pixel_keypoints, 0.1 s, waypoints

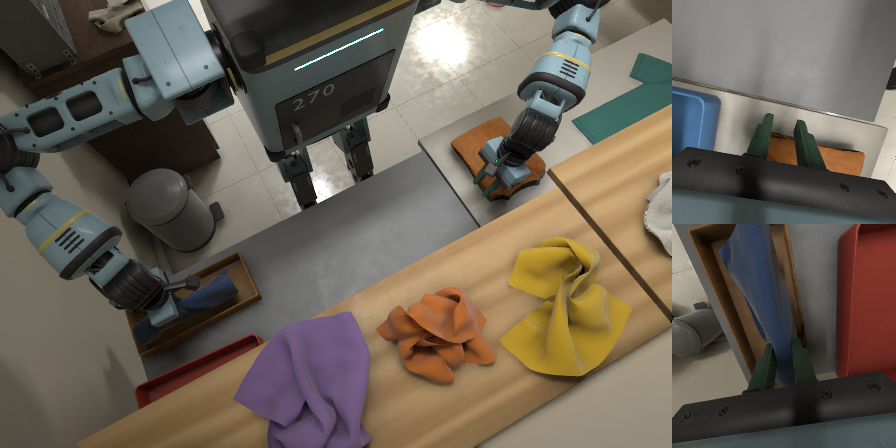R -357 188 938, 5 38 92, 47 81 -36, 21. L 365 -94 1028, -18 47 86, -47 -81 35, 28. Base. Camera 1045, -6 -37 -93

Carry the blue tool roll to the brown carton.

R321606512342613509347632512 L670398501639431501651453501 B500500500
